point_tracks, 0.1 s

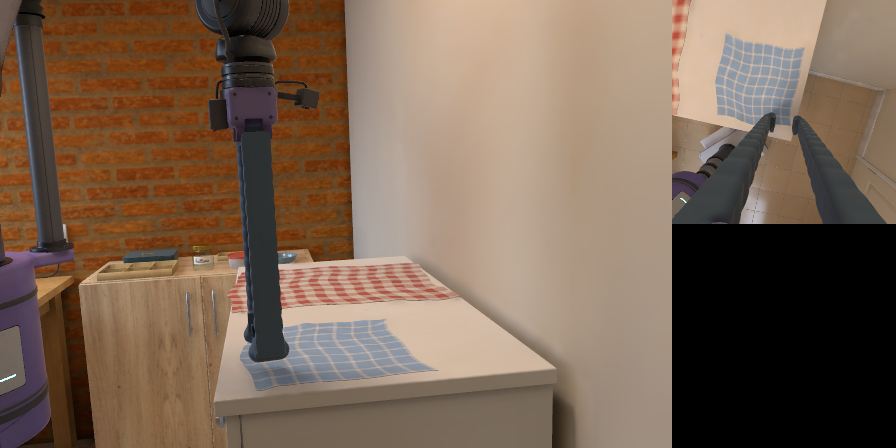R -92 141 728, 5 99 13, 24 12 -96, 46. Camera 1254, -4 -99 -14
0: (257.9, 240.2, 0.712)
1: (261.2, 324.0, 0.760)
2: (267.1, 339.4, 0.696)

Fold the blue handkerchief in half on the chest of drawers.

0: (260.2, 258.5, 0.715)
1: (261.8, 340.9, 0.762)
2: (271.0, 357.4, 0.700)
